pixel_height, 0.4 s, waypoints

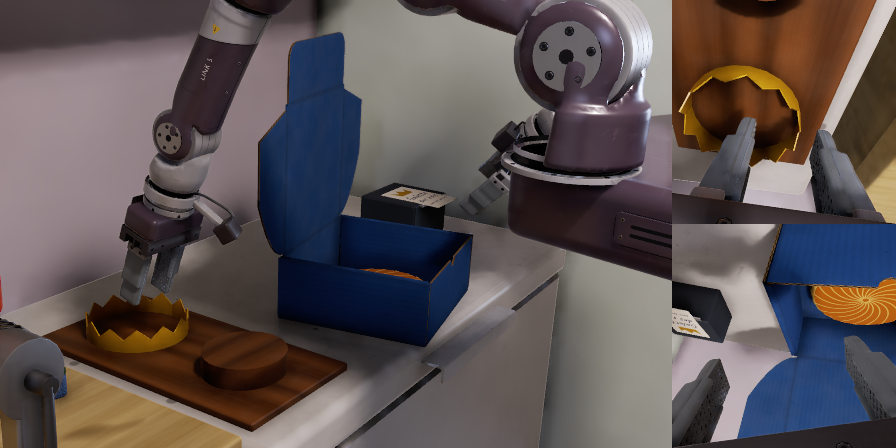R 236 366 1359, -52 70 49, -38 32 -87, 94. L -229 447 1108, -27 95 16, -55 -2 -84, 45. Base. Camera 555, 1 30 95, 100 -4 0

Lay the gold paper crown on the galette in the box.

R481187188500501502500 L118290101504488503500 B500500500
